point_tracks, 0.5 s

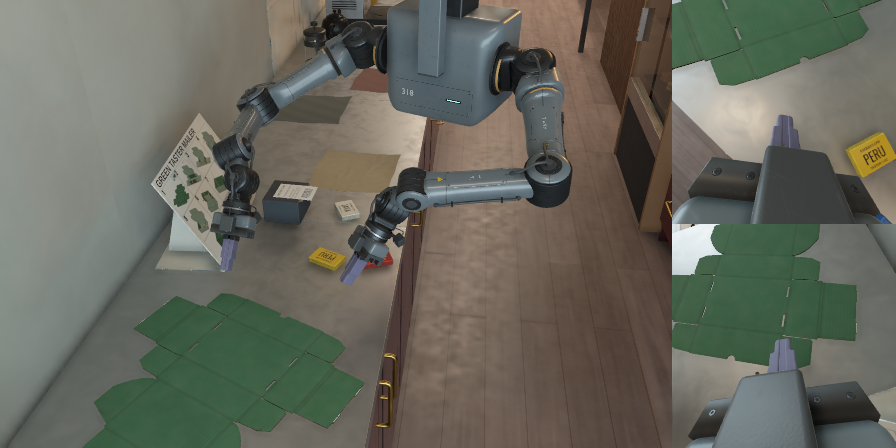R -261 99 1592, -16 98 -10, -96 -13 26, 0. L 28 130 1588, -50 83 25, -39 -48 79, 0. Base. Camera 1063, -4 -83 -55
0: (234.3, 215.2, 1.604)
1: (229.4, 265.1, 1.589)
2: (221.8, 263.9, 1.594)
10: (372.7, 236.1, 1.558)
11: (344.9, 275.3, 1.596)
12: (348.3, 279.9, 1.580)
base: (0.000, 0.000, 0.000)

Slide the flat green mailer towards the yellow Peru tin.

0: (226.1, 238.2, 1.594)
1: (216.7, 287.9, 1.568)
2: (209.1, 286.2, 1.575)
10: (350.4, 268.2, 1.467)
11: (317.7, 310.1, 1.485)
12: (322.3, 315.0, 1.471)
